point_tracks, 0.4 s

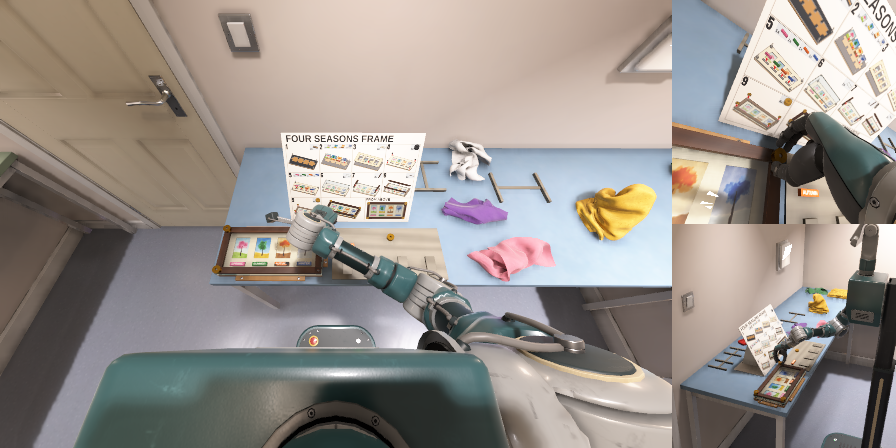R -55 11 741, -1 45 89, 31 -85 43, 21, tips 15 29 125, 23 65 125, 7 65 125, -10 40 66, -21 39 60. Base. Head 0 62. Camera 1494, 0 -47 -88
0: (316.0, 207.8, 0.634)
1: (316.4, 231.8, 0.732)
2: (320.6, 221.2, 0.750)
3: (0.015, 0.029, 0.125)
4: (0.023, 0.065, 0.125)
5: (0.007, 0.065, 0.125)
6: (-0.010, 0.040, 0.066)
7: (-0.021, 0.039, 0.060)
base: (0.000, 0.000, 0.000)
head: (0.001, 1.081)

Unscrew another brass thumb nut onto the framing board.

0: (316.2, 208.0, 0.633)
1: (319.3, 229.6, 0.735)
2: (318.3, 224.1, 0.744)
3: (0.018, 0.054, 0.115)
4: (0.022, 0.055, 0.122)
5: (0.006, 0.054, 0.121)
6: (-0.010, 0.040, 0.063)
7: (-0.021, 0.039, 0.057)
